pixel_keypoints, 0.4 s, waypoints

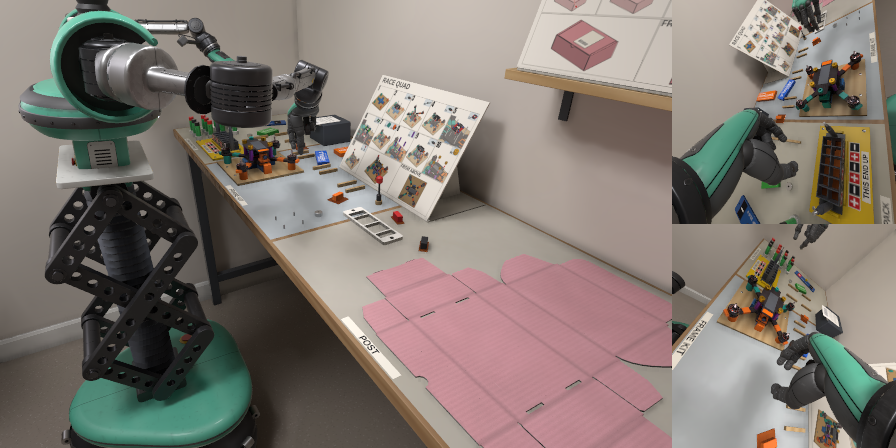R -98 -203 1167, 1 88 48, -29 -45 84, 30, tips 15 24 124, 23 69 125, 7 69 125, -10 40 66, -22 39 59. L -359 -438 1491, 1 88 47, -92 -17 35, 21, tips 15 -22 125, 15 -72 125, 6 -44 75, -10 -40 66, -21 -39 60. Base. Camera 494, -1 -88 -47

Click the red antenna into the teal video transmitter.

R503330422507410421501398430t500500500r500500500l500500500 L388247500389303499397305501t500500500i500500500m499500501r500500501l500500500
